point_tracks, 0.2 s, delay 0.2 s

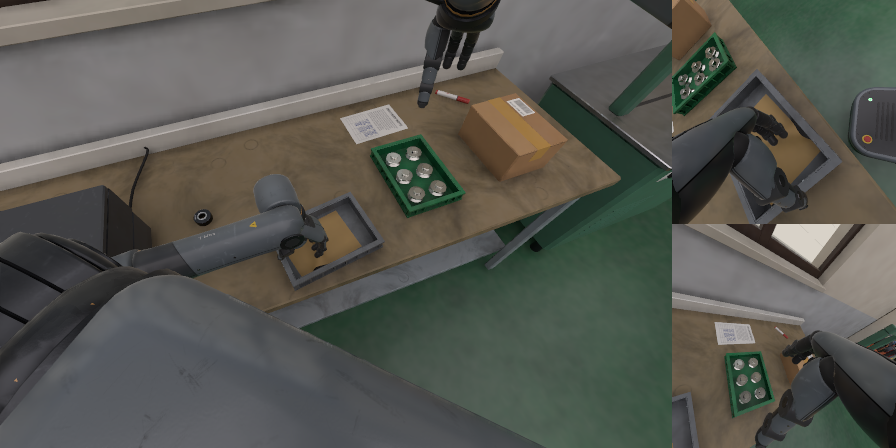R 159 -239 468, 0 51 86, 41 -78 47, 96, tips 17 -13 122, 29 106 123, 6 107 125, -18 107 121. L -89 71 711, -38 59 71, -84 9 -53, 78, tips 17 0 124, 28 -94 125, 6 -94 125, -17 -94 121. Camera 1545, 0 -51 -86
0: (459.9, -12.9, 0.365)
1: (423.0, 97.1, 0.441)
2: (440.8, 58.3, 0.496)
3: (0.017, -0.013, 0.122)
4: (0.029, 0.106, 0.123)
5: (0.006, 0.107, 0.125)
6: (-0.018, 0.107, 0.121)
10: (315.2, 223.2, 0.625)
11: (280.4, 254.7, 0.685)
12: (316.4, 248.9, 0.737)
13: (0.017, 0.000, 0.124)
14: (0.028, -0.094, 0.125)
15: (0.006, -0.094, 0.125)
16: (-0.017, -0.094, 0.121)

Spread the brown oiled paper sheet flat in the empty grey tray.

0: (459.6, -12.9, 0.365)
1: (422.8, 97.1, 0.441)
2: (440.5, 58.3, 0.496)
4: (0.029, 0.106, 0.124)
10: (317.1, 232.4, 0.653)
11: (282.3, 261.7, 0.709)
12: (316.9, 256.4, 0.763)
13: (0.017, 0.001, 0.124)
